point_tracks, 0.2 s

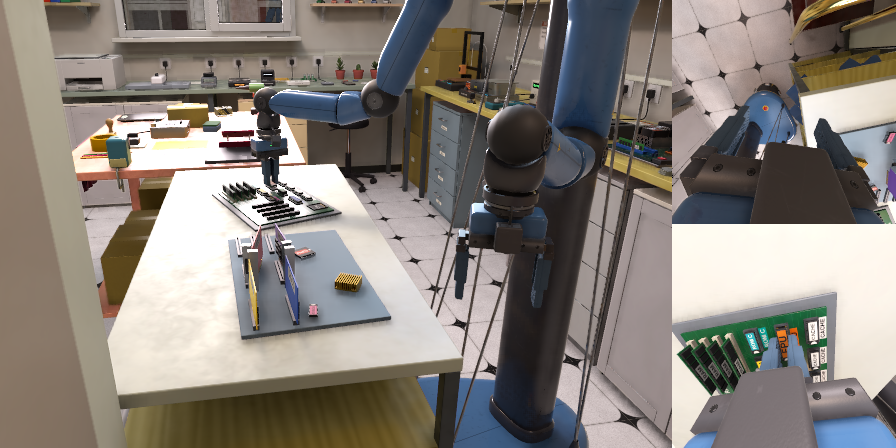R -188 -126 1524, 0 93 36, 86 -18 47, 14. L 229 96 747, -1 94 35, -98 -8 20, 94. Base. Camera 477, 0 -93 -37
0: (268.1, 138.0, 1.480)
1: (264.6, 180.0, 1.516)
2: (275.4, 178.3, 1.532)
10: (507.1, 210.7, 0.705)
11: (455.4, 286.4, 0.758)
12: (539.1, 295.2, 0.736)
base: (0.000, 0.000, 0.000)

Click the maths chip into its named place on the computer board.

0: (268.1, 140.2, 1.482)
1: (266.9, 181.8, 1.521)
2: (273.2, 180.8, 1.531)
10: (507.0, 210.6, 0.705)
11: (455.4, 286.4, 0.758)
12: (539.0, 295.2, 0.736)
